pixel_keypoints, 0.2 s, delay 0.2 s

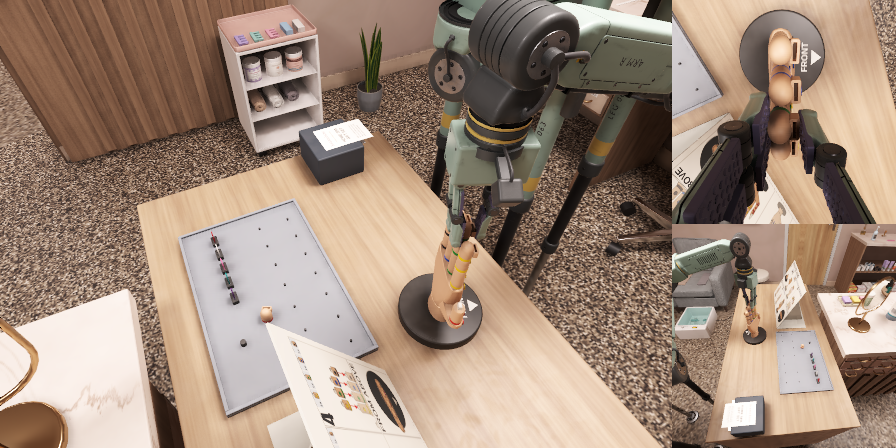R 172 2 565, 3 68 74, 100 -2 -3, 20. Base. Camera 658, -3 -67 -74

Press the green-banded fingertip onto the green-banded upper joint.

R650398508621505507637505508 B500500500
